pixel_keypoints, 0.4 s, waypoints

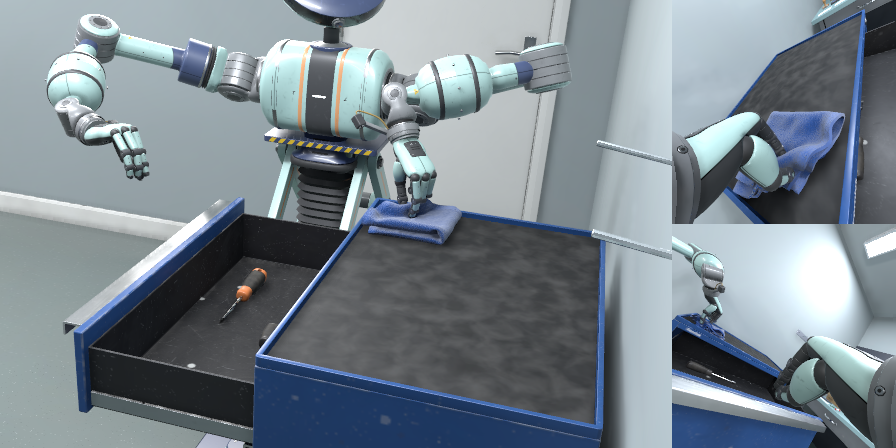R -382 -102 1658, 48 86 -16, 56 -44 -70, 0, tips 15 41 124, 22 51 126, 4 50 125, -12 51 122. L 142 -28 1666, -5 93 37, -47 -35 81, 3, tips 15 -34 123, 16 -61 125, 6 -45 62, -10 -43 56. Camera 779, 6 -92 -38

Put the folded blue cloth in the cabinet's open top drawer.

R278344500t500504499i499497498m500500499r500501500 L578372491572459490576464492t502482494i503517494m500500501r500501500
